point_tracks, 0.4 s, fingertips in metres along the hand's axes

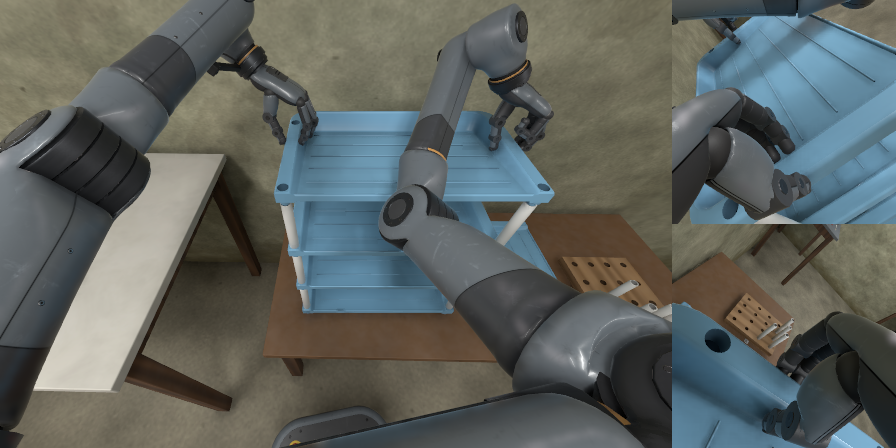R 372 -173 581, 0 73 69, 100 5 -5, 30, tips 15 20 123, 25 65 125, 6 67 125, -14 43 56. L -95 -188 577, 2 73 69, -100 -3 6, 26, tips 24 -28 123, 26 -69 124, 6 -71 123, -15 -68 120. Base. Head -10 50. Camera 1398, 0 -64 -77
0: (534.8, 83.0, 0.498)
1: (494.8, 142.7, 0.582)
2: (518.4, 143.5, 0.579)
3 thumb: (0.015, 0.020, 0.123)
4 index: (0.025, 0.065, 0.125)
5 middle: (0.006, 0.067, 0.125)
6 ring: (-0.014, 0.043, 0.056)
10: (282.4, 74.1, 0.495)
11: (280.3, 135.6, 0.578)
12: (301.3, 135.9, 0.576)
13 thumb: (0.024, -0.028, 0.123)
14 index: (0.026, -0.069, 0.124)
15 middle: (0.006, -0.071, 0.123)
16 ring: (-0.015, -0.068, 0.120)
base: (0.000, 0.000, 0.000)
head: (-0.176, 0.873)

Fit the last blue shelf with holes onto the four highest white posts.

0: (528.7, 94.4, 0.513)
1: (493.8, 151.0, 0.597)
2: (510.0, 151.5, 0.595)
3 thumb: (0.024, 0.073, 0.096)
4 index: (0.023, 0.038, 0.112)
5 middle: (0.006, 0.039, 0.110)
6 ring: (-0.013, 0.042, 0.056)
10: (284.2, 85.9, 0.509)
11: (284.6, 144.0, 0.593)
12: (298.6, 144.3, 0.592)
13 thumb: (0.030, -0.075, 0.094)
14 index: (0.024, -0.045, 0.114)
15 middle: (0.006, -0.057, 0.119)
16 ring: (-0.015, -0.062, 0.119)
